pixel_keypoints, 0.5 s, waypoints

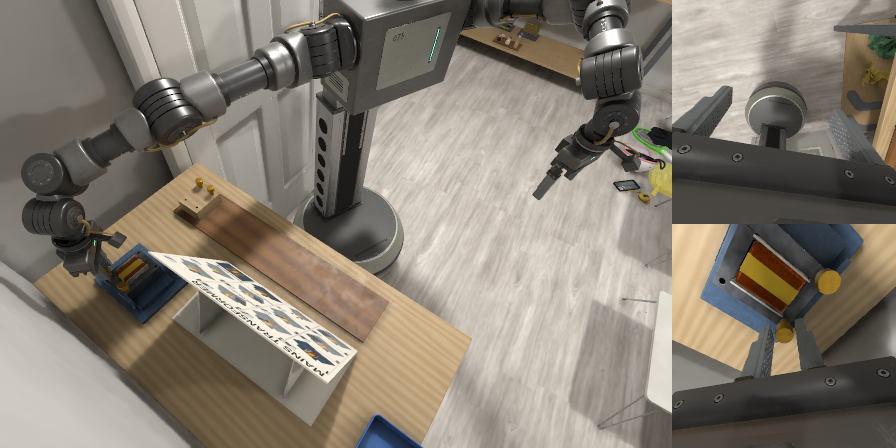R -543 106 862, -7 57 82, 24 81 -54, 26. L 517 -95 866, -7 57 82, -84 42 -36, 110. Base. Camera 901, 7 -57 -82

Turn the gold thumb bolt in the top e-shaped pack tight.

R244525500270560492267572508 L748382499 B500500500
